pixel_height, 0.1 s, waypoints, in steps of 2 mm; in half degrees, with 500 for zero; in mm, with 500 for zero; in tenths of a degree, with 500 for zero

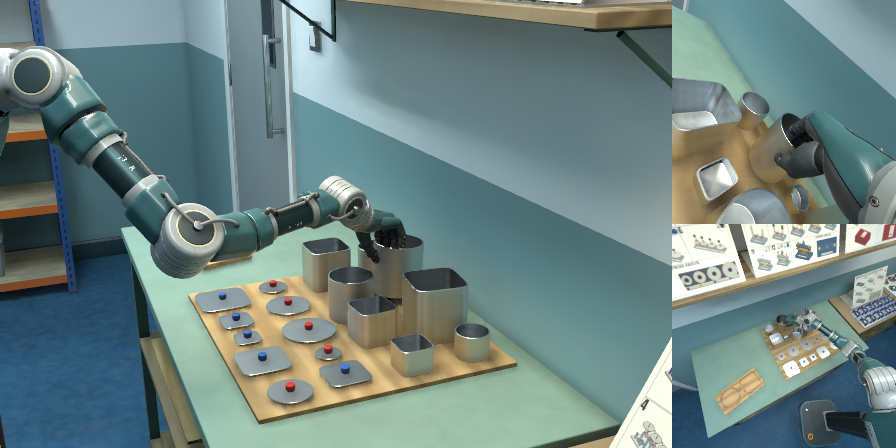R 73 584 1545, 14 97 21, 55 -26 80, 0, tips 16 42 123, 20 58 125, 4 51 125, -12 52 122, -28 62 109. Base. Camera 1510, -1 32 95, 100 2 0

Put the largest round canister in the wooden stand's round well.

R376251467499501501500t500518493i500490496m500495497r500497498l500500500 B500500500
